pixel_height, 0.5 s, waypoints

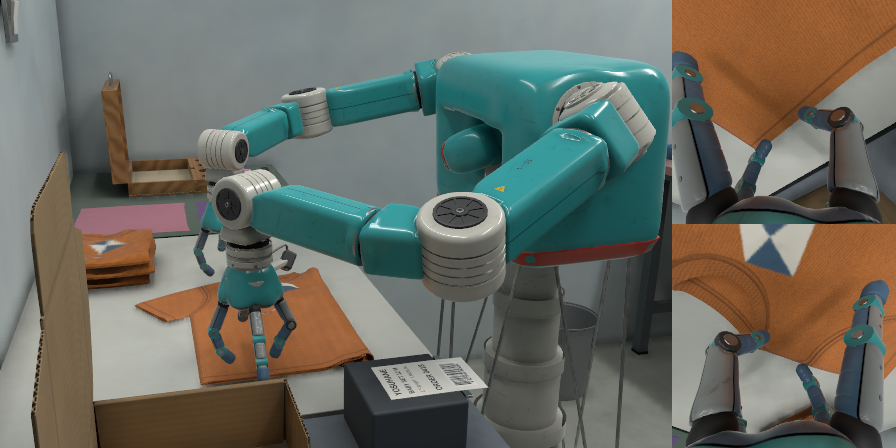R -193 450 1240, 0 100 -1, -97 -1 -25, 46, tips 0 -29 123, 92 0 112, 0 30 123, -94 0 111. L -112 450 907, 0 100 -1, 97 0 25, 45, tips 0 29 123, 96 0 108, 0 -30 123, -96 0 108. Base. Camera 484, 0 28 96, 100 0 0

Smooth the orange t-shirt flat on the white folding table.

R226278014500500499499t500500500i504500496m500500500r497500497 L251365014500500500500t500501500i501500500m500500500r500500500 B500500500
